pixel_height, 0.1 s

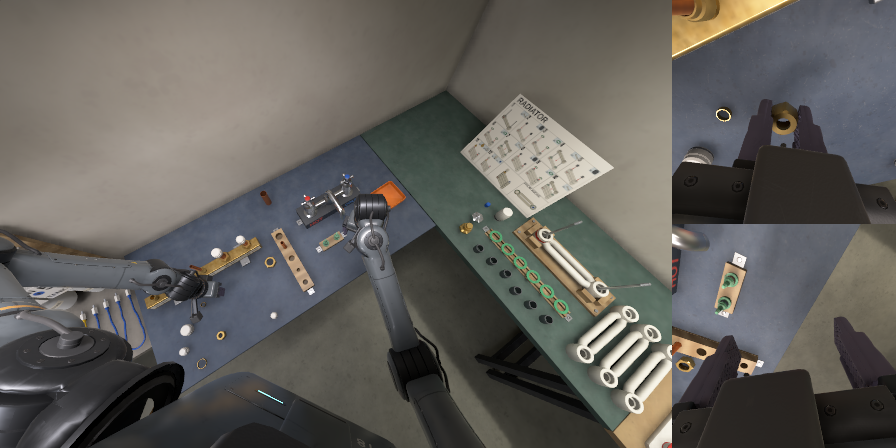R 83 713 236, 0 100 0, 93 0 -37, 94. L -437 885 76, 0 100 0, 100 0 0, 24. Base. Head 22 69. Camera 944, 0 93 36, 100 0 0

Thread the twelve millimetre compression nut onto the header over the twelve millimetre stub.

R360235232 L205283112500477500477 B500500500 E501500
